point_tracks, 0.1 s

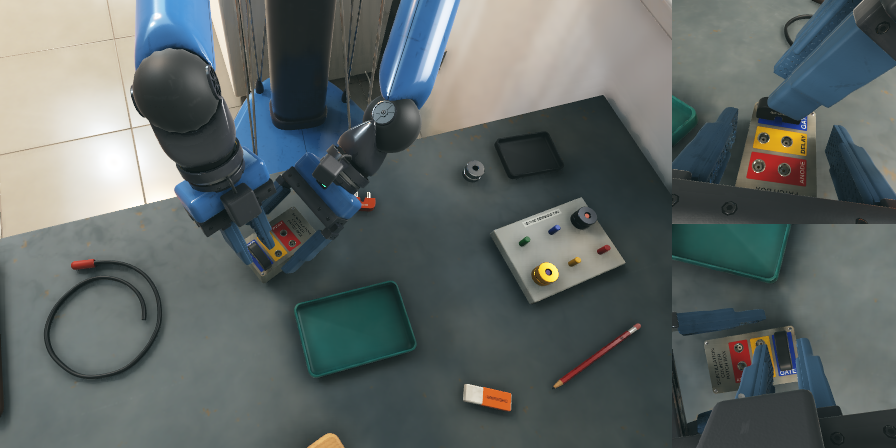R -106 27 578, 19 67 72, -77 56 -32, 24. L -86 23 616, -71 68 18, -64 -73 25, 78. Camera 1445, 9 -40 -91
0: (217.6, 173.7, 0.491)
1: (266.4, 234.0, 0.585)
2: (238.3, 253.4, 0.570)
10: (334.0, 178.6, 0.595)
11: (251.1, 214.0, 0.629)
12: (294.1, 266.5, 0.604)

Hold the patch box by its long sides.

0: (222.0, 180.0, 0.503)
1: (269.1, 238.2, 0.596)
2: (241.7, 257.4, 0.582)
10: (330.9, 182.1, 0.599)
11: (248.6, 217.1, 0.632)
12: (291.2, 269.5, 0.608)
